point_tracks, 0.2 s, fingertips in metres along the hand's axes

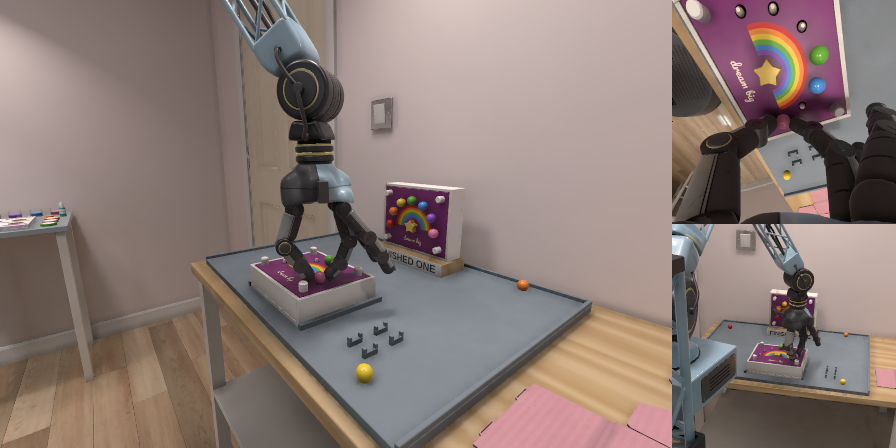R -27 75 537, 3 98 22, 97 -8 22, 15, tips 0 -21 176, 30 111 168, 0 17 178, -30 111 168. Camera 280, -1 -98 -22
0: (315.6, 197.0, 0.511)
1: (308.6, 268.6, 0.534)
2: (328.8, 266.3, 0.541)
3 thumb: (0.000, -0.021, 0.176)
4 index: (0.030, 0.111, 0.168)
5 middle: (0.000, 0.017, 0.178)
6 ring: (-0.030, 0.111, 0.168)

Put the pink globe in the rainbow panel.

0: (315.5, 198.2, 0.512)
1: (312.8, 269.2, 0.536)
2: (324.5, 267.9, 0.540)
3 thumb: (0.000, -0.019, 0.175)
4 index: (0.030, 0.110, 0.168)
5 middle: (0.000, 0.013, 0.177)
